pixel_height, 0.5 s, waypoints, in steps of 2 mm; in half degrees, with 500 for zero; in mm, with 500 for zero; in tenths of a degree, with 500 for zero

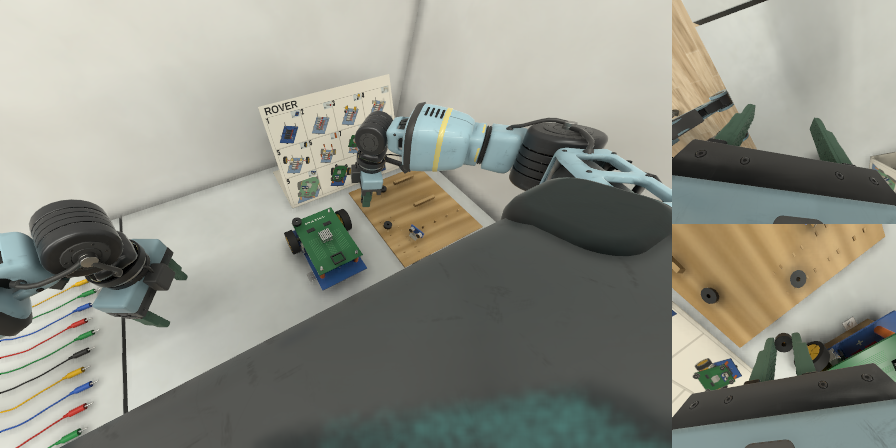R 83 528 474, 0 100 0, 5 0 -100, 23. L -309 460 166, 0 100 1, 1 -1 100, 78. Base. Camera 1371, 0 81 59, 100 0 0

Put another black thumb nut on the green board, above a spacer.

R348194438500380500477 L170297456 B500500501
